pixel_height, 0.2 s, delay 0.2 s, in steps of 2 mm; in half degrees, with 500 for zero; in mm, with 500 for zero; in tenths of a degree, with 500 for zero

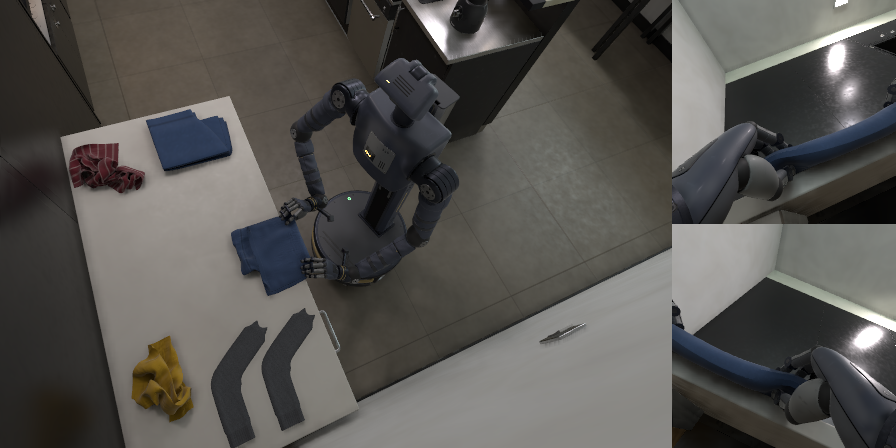R -38 1466 676, -73 8 -68, -8 -100 -4, 2, tips 21 44 121, 29 61 125, 3 61 124, -13 57 122, -27 57 109. L 42 1466 490, -100 8 -5, 8 100 4, 0, tips 19 -44 121, 29 -59 125, 3 -60 125, -13 -56 122, -28 -56 109. Base. Camera 2252, 10 90 42, 99 -11 0

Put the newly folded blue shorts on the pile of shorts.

R285219398500500500498t500533480i490475490m501490496r500499500l500499500 L303264398500500499499t501468481i490524489m501514494r501502499l500501500 B500500500
